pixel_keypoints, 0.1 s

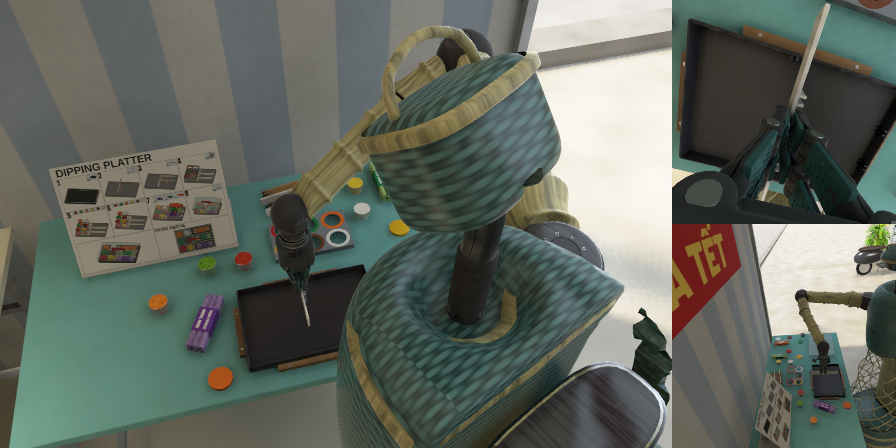R -88 134 1394, 3 67 74, 97 -19 14, 3. Base. Camera 2039, -3 -67 -74

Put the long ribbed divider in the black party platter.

R460555504460602505466599505 B500500500
